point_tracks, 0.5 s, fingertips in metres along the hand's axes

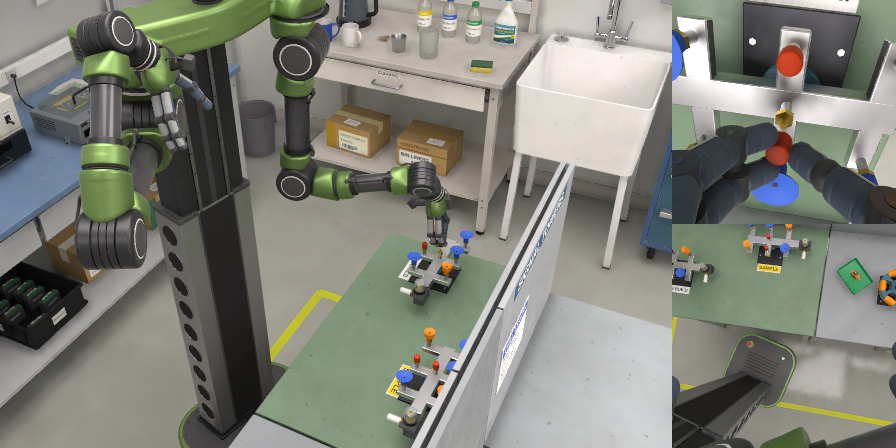R -277 -194 1394, 42 75 51, -24 63 -74, 126, tips 0 -75 146, 12 74 147, -12 74 147. L 300 44 2066, 18 88 45, 46 -48 75, 5, tips 0 11 145, 12 -12 147, -12 -9 146. Base. Camera 2285, -3 -80 -61
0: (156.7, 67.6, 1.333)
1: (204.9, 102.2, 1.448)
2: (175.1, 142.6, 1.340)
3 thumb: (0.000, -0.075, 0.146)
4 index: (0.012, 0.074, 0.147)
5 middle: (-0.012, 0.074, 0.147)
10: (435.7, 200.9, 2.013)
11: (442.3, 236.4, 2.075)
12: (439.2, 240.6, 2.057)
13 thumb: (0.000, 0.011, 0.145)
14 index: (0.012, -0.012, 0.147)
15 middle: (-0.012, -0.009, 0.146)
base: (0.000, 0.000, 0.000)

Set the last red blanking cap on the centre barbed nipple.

0: (156.4, 67.6, 1.333)
1: (204.7, 102.2, 1.448)
2: (174.8, 142.6, 1.340)
10: (434.3, 204.6, 2.024)
11: (441.1, 240.5, 2.083)
12: (438.6, 243.9, 2.068)
13 thumb: (0.000, 0.003, 0.142)
14 index: (0.012, -0.004, 0.144)
15 middle: (-0.012, -0.005, 0.145)
